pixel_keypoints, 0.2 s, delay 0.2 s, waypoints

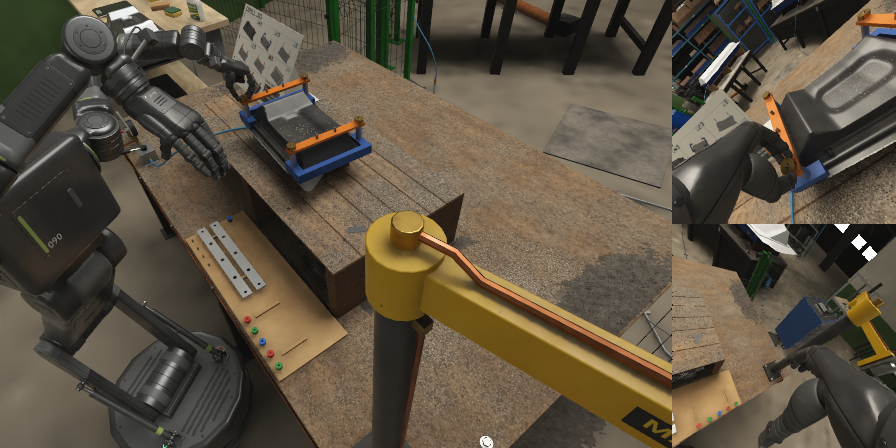R -248 -113 747, 5 69 72, 94 21 -26, 96, tips 15 -12 123, 21 106 124, 4 106 125, -13 107 122, -28 104 102. L -298 -412 1371, 5 68 73, -83 43 -35, 18, tips 16 -30 124, 24 -64 125, 7 -63 126, -10 -43 56, -22 -42 51. Base. Camera 1090, -5 -69 -73

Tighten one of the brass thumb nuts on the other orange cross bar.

R336310500331394500387411500 L398253500403309503410306497t501482494i499508497m499510495r500500500l501501501 B500500500
